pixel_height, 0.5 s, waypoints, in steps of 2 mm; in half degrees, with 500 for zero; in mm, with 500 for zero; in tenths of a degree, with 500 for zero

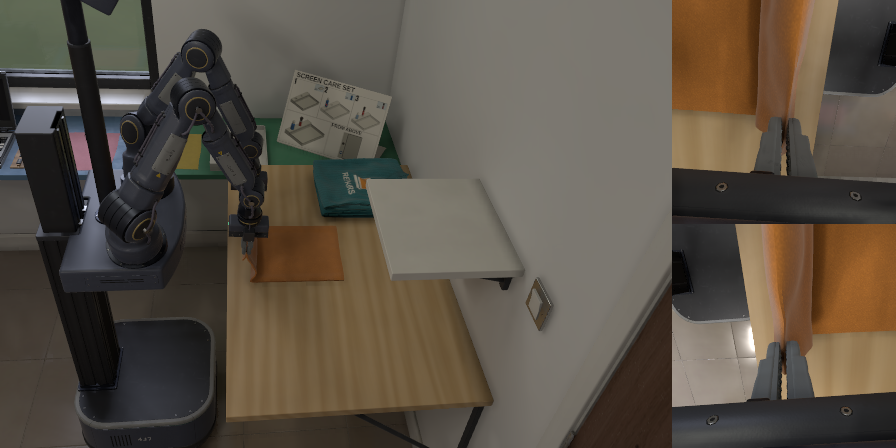R -154 1253 1337, -7 100 5, 99 7 13, 4. L -174 1254 1543, -5 100 -6, -99 -6 -12, 4. Base. Camera 2172, 6 64 76, 100 -9 0

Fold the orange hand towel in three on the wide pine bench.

R231256445498500510496 L233212445499501510496 B500500500
